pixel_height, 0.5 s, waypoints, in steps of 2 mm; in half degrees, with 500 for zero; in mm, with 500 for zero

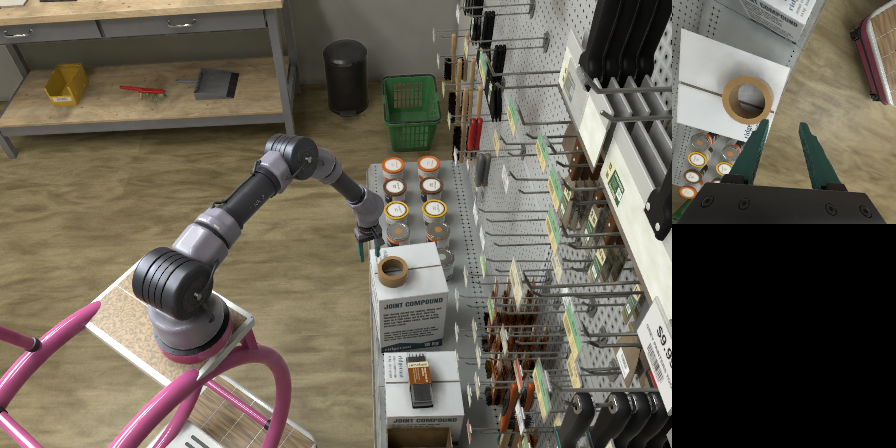R -2 1539 1244, 0 100 -1, -94 0 -33, 44. Camera 2035, -6 74 67, 100 7 0

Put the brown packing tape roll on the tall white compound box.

done
